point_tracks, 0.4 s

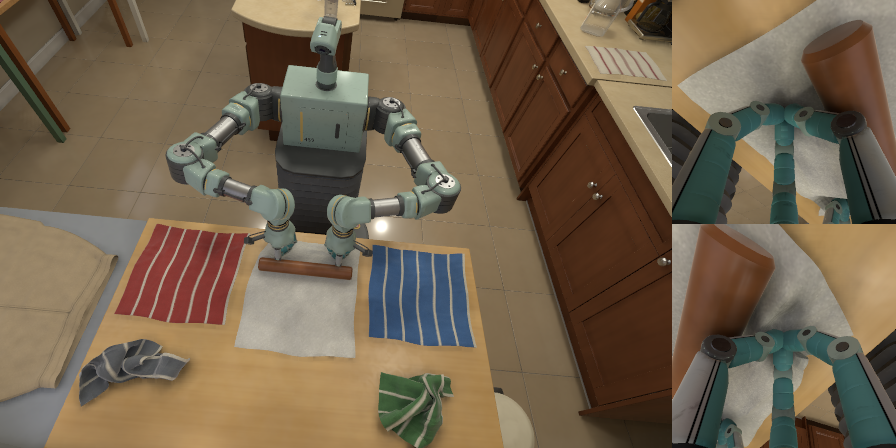R -170 85 1121, -7 57 82, 8 -81 58, 0, tips 0 -7 143, 5 2 142, -6 2 142. L 7 104 1123, -7 58 81, -7 81 -58, 0, tips 0 8 145, 7 -3 145, -7 -3 145. Base. Camera 1848, 7 -57 -82
0: (278.1, 228.7, 1.023)
1: (279.8, 253.0, 1.115)
2: (280.9, 247.5, 1.127)
3: (0.000, -0.007, 0.143)
4: (0.005, 0.002, 0.142)
5: (-0.006, 0.002, 0.142)
10: (340.6, 235.2, 1.025)
11: (337.1, 259.1, 1.117)
12: (337.5, 253.6, 1.129)
13: (0.000, 0.008, 0.145)
14: (0.007, -0.003, 0.145)
15: (-0.007, -0.003, 0.145)
base: (0.000, 0.000, 0.000)

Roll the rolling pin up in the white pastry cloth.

0: (278.0, 229.2, 1.023)
1: (279.4, 255.7, 1.110)
2: (281.3, 245.8, 1.131)
3: (0.000, 0.009, 0.132)
4: (-0.016, -0.010, 0.125)
5: (0.016, -0.009, 0.125)
10: (340.5, 235.6, 1.025)
11: (337.1, 259.4, 1.117)
12: (337.5, 253.9, 1.128)
13: (0.000, 0.004, 0.147)
14: (0.003, -0.002, 0.147)
15: (-0.003, -0.002, 0.147)
